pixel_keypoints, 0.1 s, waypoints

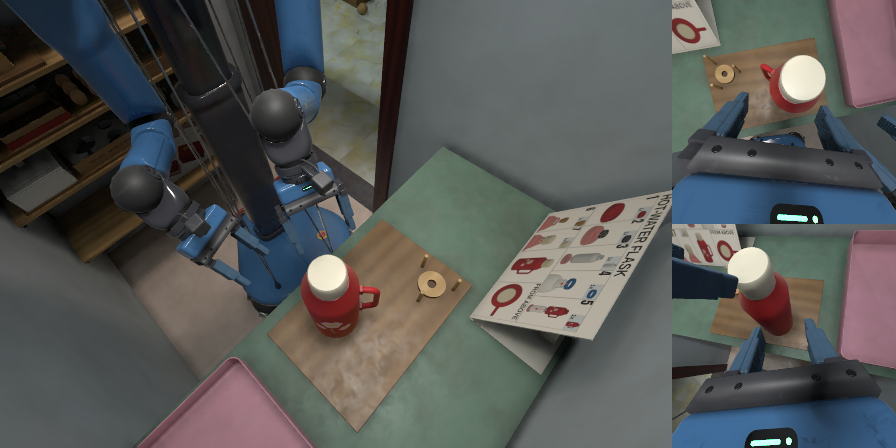R -157 77 612, 68 59 43, -42 80 -43, 56. L -22 18 606, 30 80 51, -90 42 -13, 94. Base. Camera 867, -6 -50 -86

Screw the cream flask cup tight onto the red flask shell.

R360504500426534500405586499 L467399606467503563517464570 B499501500
